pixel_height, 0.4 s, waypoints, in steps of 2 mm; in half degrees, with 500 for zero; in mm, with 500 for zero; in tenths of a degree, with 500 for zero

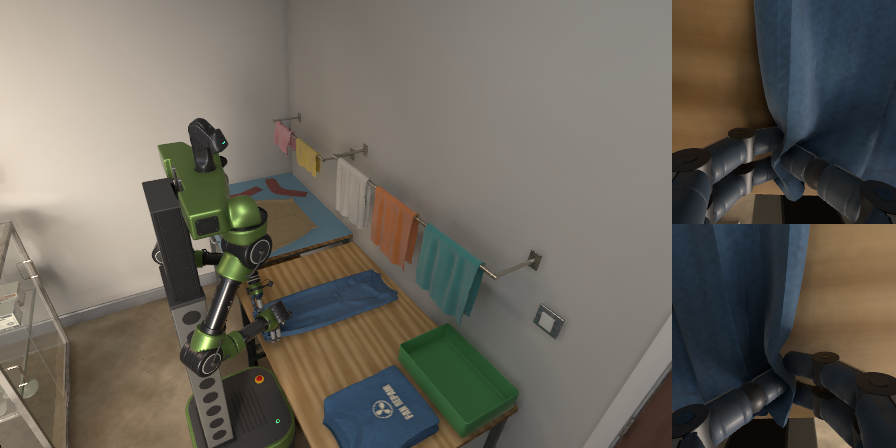R -235 1328 1173, -3 100 6, 48 7 -88, 0, tips 0 -6 141, 12 8 144, -12 7 144. L -323 1328 1336, 4 100 -6, 48 -7 -87, 0, tips 0 6 140, 12 -8 144, -12 -8 144. Base. Camera 1349, 1 54 84, 100 -3 0

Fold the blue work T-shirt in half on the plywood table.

R276327033500499500500t500523486i500480490m500481490 L261299033500500500501t500478487i500519490m500520490 B500500501
